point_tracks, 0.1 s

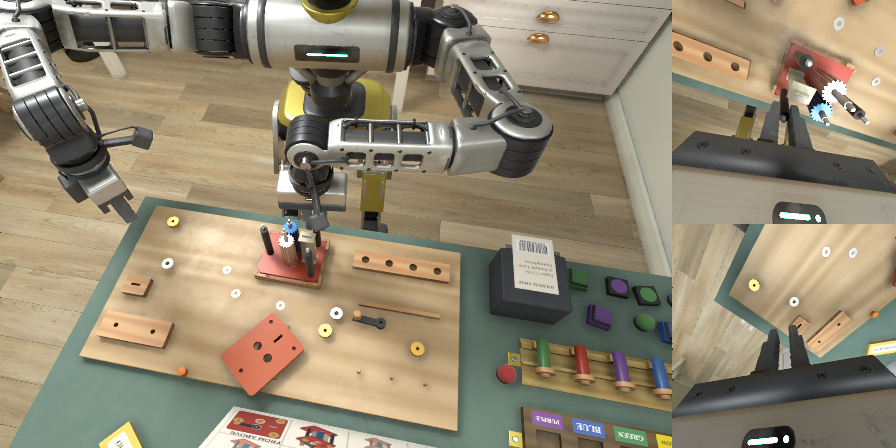R -356 -22 675, 0 54 84, 66 63 -41, 15. L -37 -2 734, 1 53 85, -100 -5 4, 13. Base. Camera 742, 0 -54 -84
0: (87.1, 162.8, 0.574)
1: (120.1, 203.6, 0.682)
2: (129.1, 216.3, 0.668)
10: (311.0, 181.1, 0.633)
11: (306.0, 221.2, 0.735)
12: (323.8, 222.1, 0.734)
base: (0.000, 0.000, 0.000)

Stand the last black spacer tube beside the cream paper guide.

0: (87.1, 162.9, 0.574)
1: (120.1, 203.7, 0.682)
2: (129.1, 216.4, 0.668)
10: (311.2, 183.3, 0.638)
11: (309.6, 223.1, 0.739)
12: (320.4, 223.6, 0.739)
